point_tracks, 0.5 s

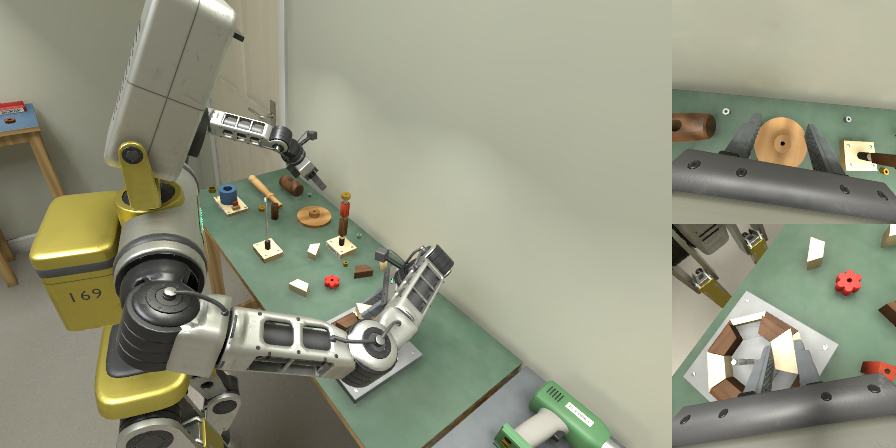R 77 200 930, -62 57 54, 16 -57 80, 27. L -60 -140 1279, 48 50 72, 47 55 -69, 58. Base. Camera 780, 7 -81 -59
0: (403.5, 282.7, 0.866)
1: (366.4, 315.1, 0.911)
2: (368.3, 300.4, 0.949)
10: (296.3, 157.4, 1.193)
11: (322.0, 185.9, 1.252)
12: (311.6, 174.6, 1.306)
base: (0.000, 0.000, 0.000)

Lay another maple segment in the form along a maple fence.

0: (402.8, 284.8, 0.870)
1: (366.4, 315.1, 0.921)
2: (367.8, 304.0, 0.949)
10: (296.2, 157.3, 1.192)
11: (321.9, 185.9, 1.252)
12: (311.5, 174.6, 1.306)
